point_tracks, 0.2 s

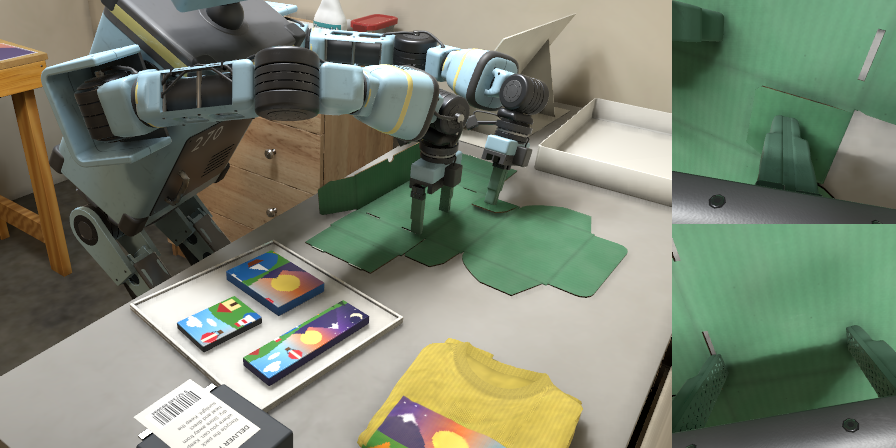R 182 -16 1206, -2 87 49, 59 -38 71, 99. L 311 -52 1262, -24 94 24, 59 -5 81, 0. Base. Camera 591, 3 -87 -49
0: (436.5, 156.6, 1.147)
1: (414.6, 226.9, 1.164)
2: (445.0, 203.4, 1.248)
10: (509.1, 138.3, 1.234)
11: (492.7, 196.8, 1.271)
12: (488.8, 197.0, 1.254)
base: (0.000, 0.000, 0.000)

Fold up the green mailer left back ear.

0: (435.1, 164.9, 1.154)
1: (413.4, 234.8, 1.172)
2: (443.5, 210.0, 1.256)
10: (515.7, 121.3, 1.216)
11: (498.8, 180.9, 1.254)
12: (494.9, 181.0, 1.238)
